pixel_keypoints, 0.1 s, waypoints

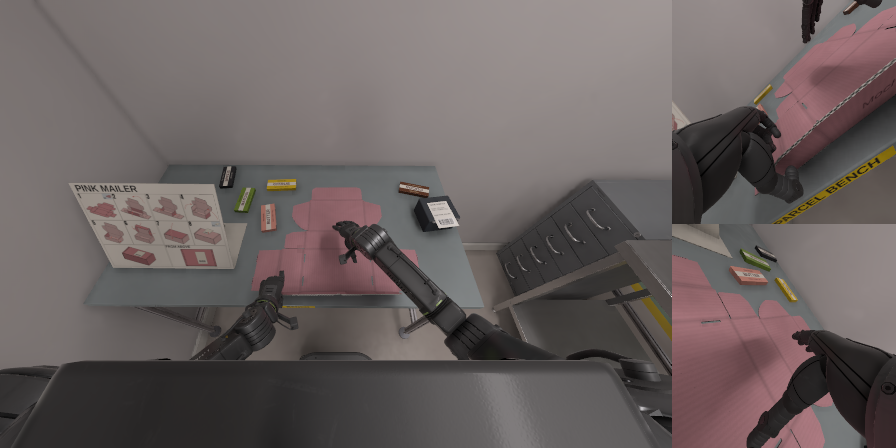R 32 68 742, -2 53 85, -45 -76 47, 81, tips 15 -26 96, 21 112 91, 4 118 95, -13 112 91, -29 99 77. L -165 204 692, 0 37 93, 1 93 -37, 28, tips 13 -11 90, 13 -67 92, 5 -37 62, -8 -33 55, -18 -33 50. Base. Head 0 56. Camera 735, 0 -56 -83

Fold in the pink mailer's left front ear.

R515505450520555451505517457t499500500i500500500m500500500r500500500 L436590501445607503447587498t499500500i500500500m500500500r500500500l500500500 B500501500
